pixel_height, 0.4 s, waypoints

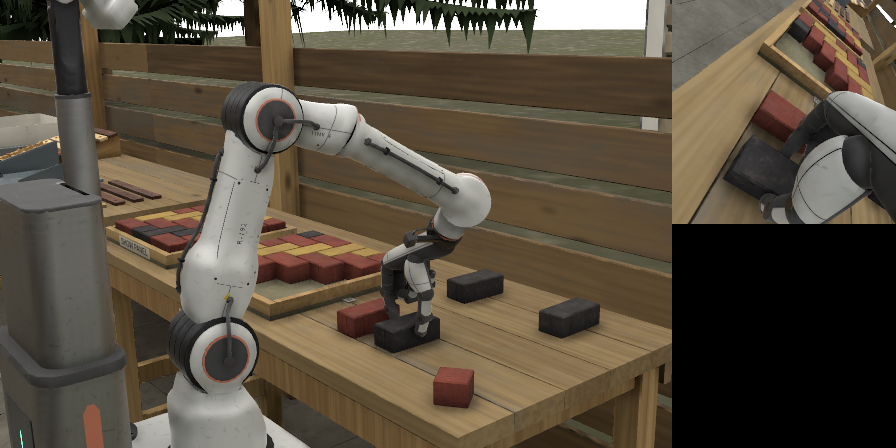R 117 584 1529, 0 100 0, -58 0 82, 33, tips 21 28 177, 21 102 178, 9 62 104, -14 57 93, -30 55 84. Base. Camera 630, -1 25 97, 100 3 0

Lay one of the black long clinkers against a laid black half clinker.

R406319046500500500483t503541488i505463488m500499492r500500493l501502494 B500500500
